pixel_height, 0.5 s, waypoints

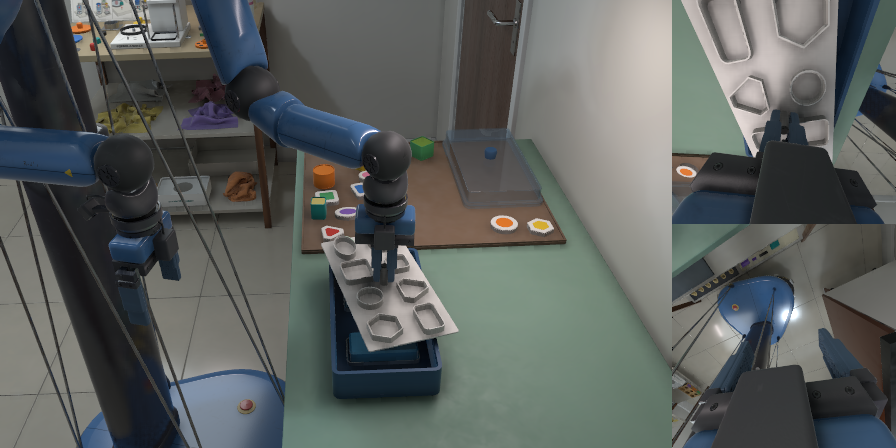R -289 627 750, 0 100 0, -23 0 -97, 94. L 62 692 872, 0 100 0, -100 0 9, 13. Base. Camera 793, -2 56 83, 100 3 0

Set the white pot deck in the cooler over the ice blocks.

R155292166 L378286096499528500493 B500500500
